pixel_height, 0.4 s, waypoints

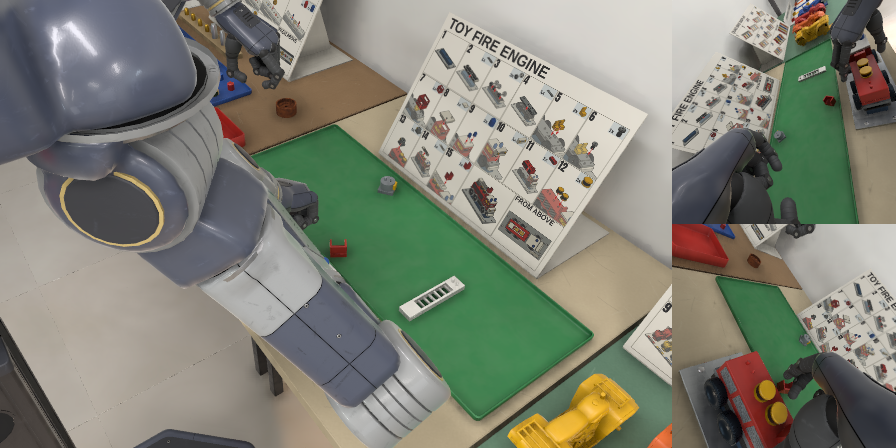R -73 643 658, 8 100 -1, 41 -3 91, 76, tips 17 -2 125, 20 101 125, 5 77 122, -10 40 66, -21 39 59. L -138 557 953, 0 100 0, -90 0 44, 19, tips 16 -23 106, 17 -71 108, 6 -43 74, -10 -40 66, -21 -39 60. Base. Camera 748, 1 68 73, 100 -1 0

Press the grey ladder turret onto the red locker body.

R283237106500500501520t498491499i504505499m502529503r500500500l500500500 L255086191501498500501t500500500i500500500m500500499r500500500l500500500
